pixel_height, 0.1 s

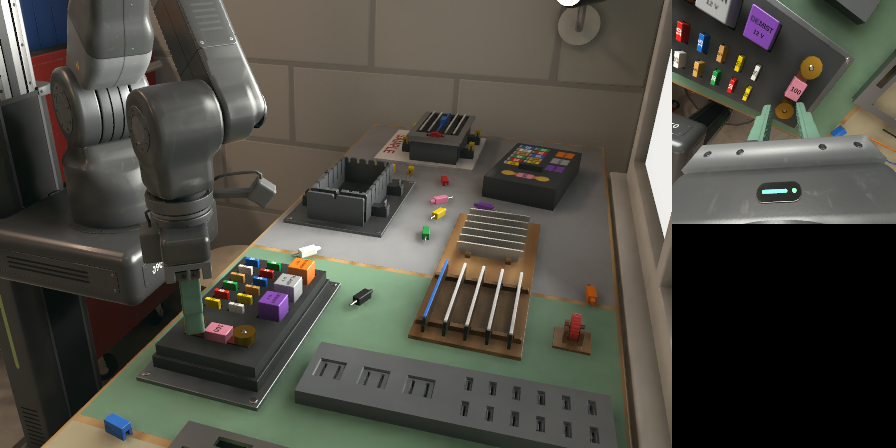R -162 404 609, 0 100 0, 26 0 -97, 33. Base. Camera 466, 0 43 90, 100 0 0

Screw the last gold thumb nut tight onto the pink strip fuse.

R192312062500455500500 B500500500
